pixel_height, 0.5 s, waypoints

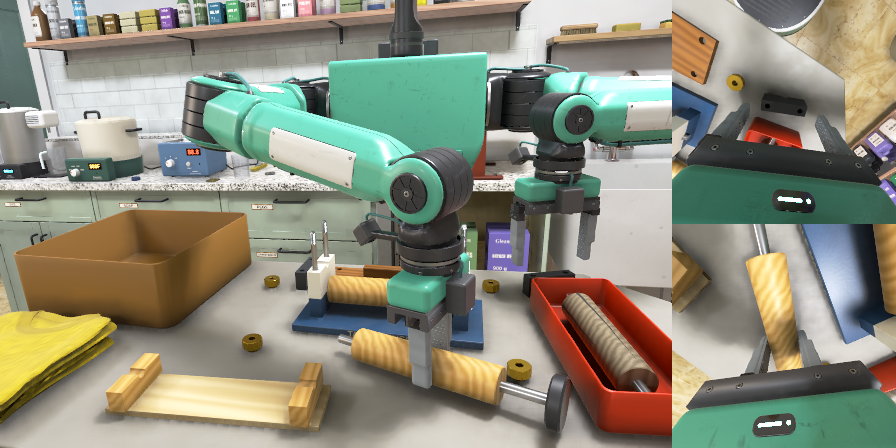R 94 308 456, 2 100 -1, 59 -1 81, 40. L 324 267 674, 0 100 0, 99 0 10, 98. Base. Camera 334, -1 29 96, 100 5 0

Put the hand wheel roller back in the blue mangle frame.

R427299098500495500489 L550253067 B500500500
